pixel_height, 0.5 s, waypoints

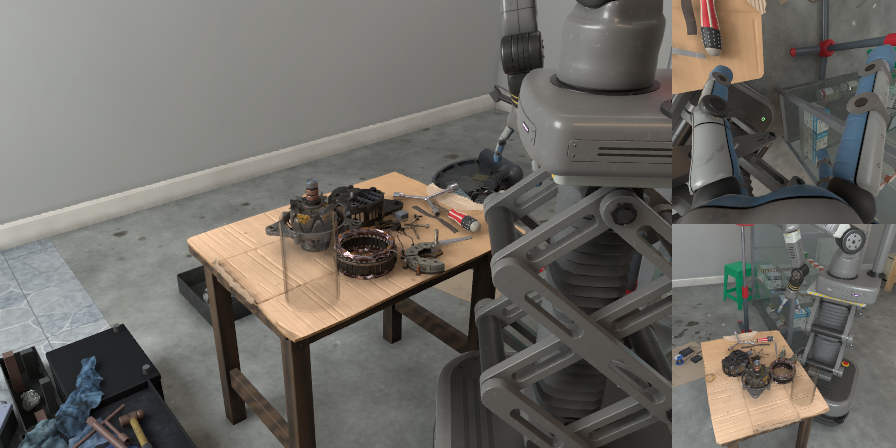R 376 437 1146, 29 91 31, 94 -21 -27, 126, tips 0 -73 123, 94 0 111, 0 72 123, -94 0 111. Camera 640, -1 45 89, 100 3 0

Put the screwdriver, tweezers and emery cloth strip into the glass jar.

R524155195490468498472t500517500i502500498m500480500r498500498
